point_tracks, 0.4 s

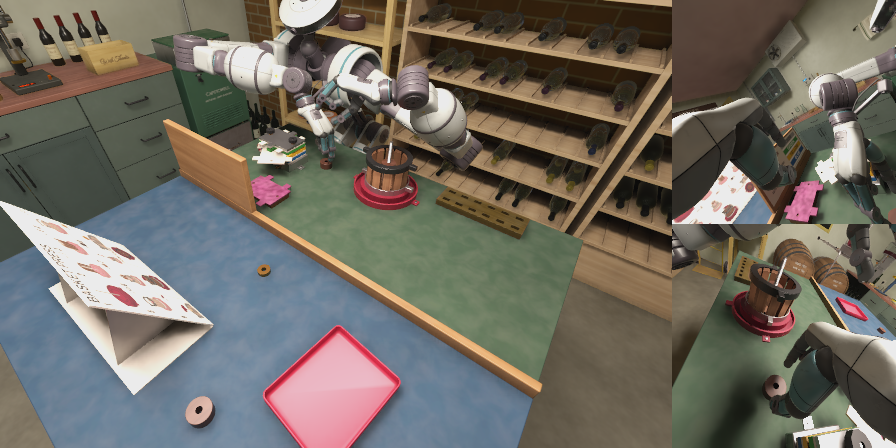R -38 -262 1172, 9 69 72, 45 62 -64, 37, tips 21 19 153, 21 97 155, 9 55 92. L -24 -329 949, -64 47 60, 74 58 33, 23, tips 22 -28 153, 23 -88 155, 8 -55 93. Base. Camera 660, 1 -74 -67
0: (320.6, 120.6, 1.085)
1: (321.2, 147.2, 1.190)
2: (328.0, 154.7, 1.154)
3: (0.021, 0.019, 0.153)
4: (0.021, 0.097, 0.155)
5: (0.009, 0.055, 0.092)
10: (354.6, 81.0, 0.876)
11: (332.4, 116.3, 0.956)
12: (321.4, 106.0, 0.941)
13: (0.022, -0.028, 0.153)
14: (0.023, -0.088, 0.155)
15: (0.008, -0.055, 0.093)
base: (0.000, 0.000, 0.000)

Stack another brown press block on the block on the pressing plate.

0: (320.6, 128.9, 1.106)
1: (321.8, 154.6, 1.209)
2: (327.8, 161.6, 1.175)
3: (0.021, 0.023, 0.153)
4: (0.021, 0.093, 0.155)
10: (354.6, 80.9, 0.876)
11: (332.4, 116.3, 0.956)
12: (321.3, 105.9, 0.941)
14: (0.022, -0.089, 0.155)
